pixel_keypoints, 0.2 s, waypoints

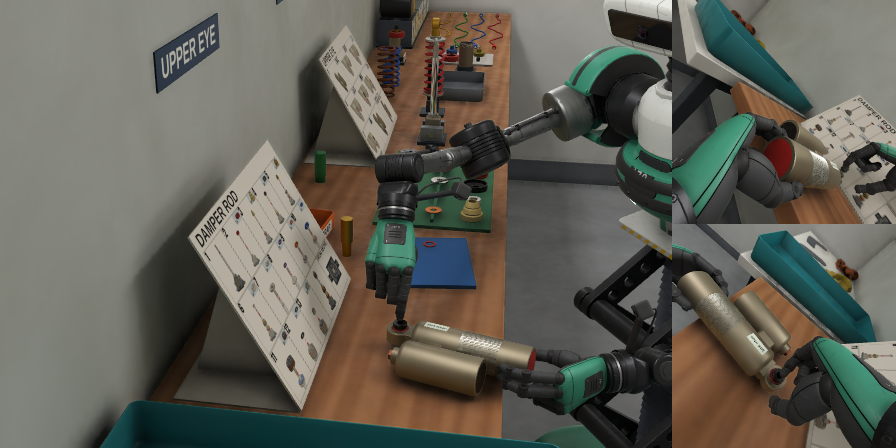R 104 131 1451, 0 92 40, -14 40 -91, 17, tips 15 25 124, 15 68 125, 6 44 73, -10 40 66, -21 40 59. L 266 212 1370, -90 -14 42, 44 -36 82, 48, tips 15 -12 125, 24 -76 125, 7 -74 125, -10 -43 56, -22 -42 51. Base. Camera 767, 0 -92 -40

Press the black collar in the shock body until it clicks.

R565525502565617503563636500t500500500i500500500m500500501r500500500l500499501 L754734500679696496669721505t502456487i497523494m500517495r500500500l501501501 B500500500
